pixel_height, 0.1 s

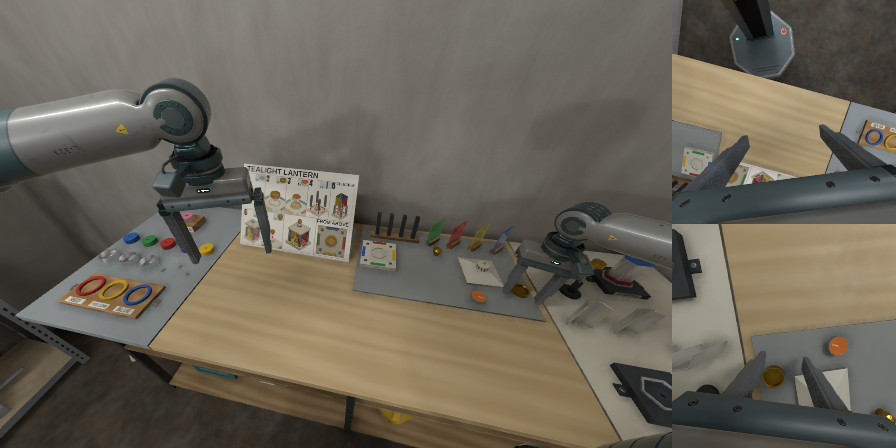R 527 561 393, 0 100 0, -90 0 44, 66. L -209 331 335, 0 100 0, -98 0 -21, 128. Base. Camera 613, 0 62 79, 100 0 0

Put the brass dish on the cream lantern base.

R523290054500525500500 L232249282500500500500 B500500500
